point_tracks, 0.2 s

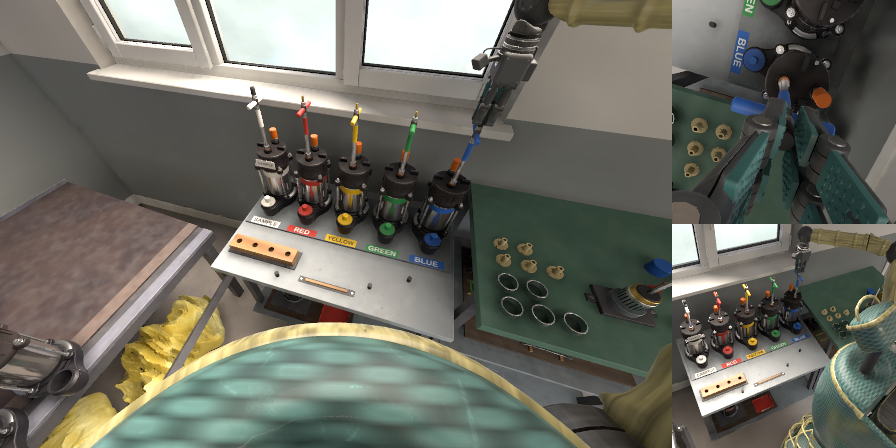R 391 -282 634, 0 64 77, 29 -73 62, 10. Base. Camera 821, 0 -64 -77
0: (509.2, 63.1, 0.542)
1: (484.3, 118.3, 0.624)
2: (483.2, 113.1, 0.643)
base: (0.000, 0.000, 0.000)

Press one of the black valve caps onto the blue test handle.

0: (508.6, 64.0, 0.543)
1: (483.8, 118.7, 0.627)
2: (482.9, 114.0, 0.643)
